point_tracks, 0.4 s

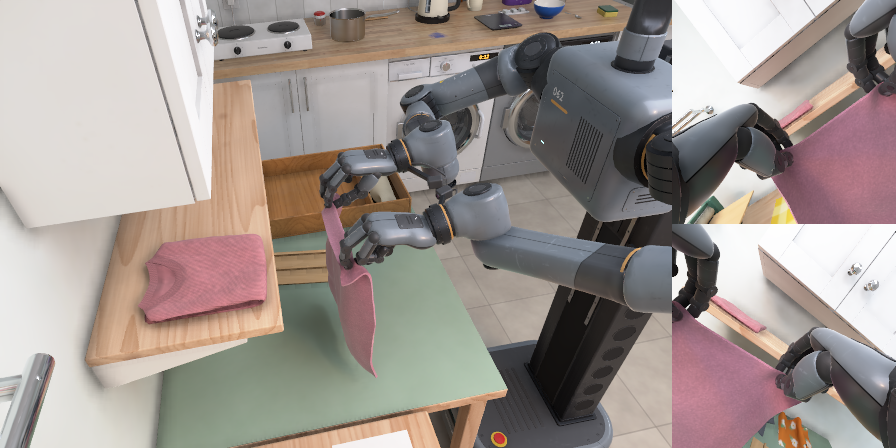R -2 -42 908, -56 72 41, -81 -35 -47, 0, tips 18 43 121, 25 60 124, 6 58 123, -14 43 56. L 31 60 784, -57 67 47, 81 35 48, 2, tips 18 -40 122, 25 -59 124, 6 -58 123, -14 -43 56. Base. Camera 1699, -5 -77 -64
0: (370.6, 152.5, 0.858)
1: (338.3, 203.0, 0.913)
2: (329.9, 199.1, 0.903)
3: (0.018, 0.043, 0.121)
4: (0.025, 0.060, 0.124)
5: (0.006, 0.058, 0.123)
6: (-0.014, 0.043, 0.056)
10: (399.2, 209.7, 0.728)
11: (358.7, 261.1, 0.790)
12: (348.4, 257.0, 0.779)
13: (0.018, -0.040, 0.122)
14: (0.025, -0.059, 0.124)
15: (0.006, -0.058, 0.123)
16: (-0.014, -0.043, 0.056)
base: (0.000, 0.000, 0.000)

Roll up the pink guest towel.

0: (370.6, 152.3, 0.858)
1: (338.3, 202.8, 0.913)
2: (329.9, 199.0, 0.903)
3: (0.018, 0.054, 0.117)
4: (0.024, 0.051, 0.121)
5: (0.006, 0.052, 0.120)
6: (-0.013, 0.043, 0.056)
10: (399.3, 209.7, 0.728)
11: (358.3, 261.0, 0.789)
12: (348.9, 257.3, 0.779)
13: (0.019, -0.053, 0.117)
14: (0.024, -0.051, 0.122)
15: (0.006, -0.052, 0.120)
16: (-0.013, -0.043, 0.056)
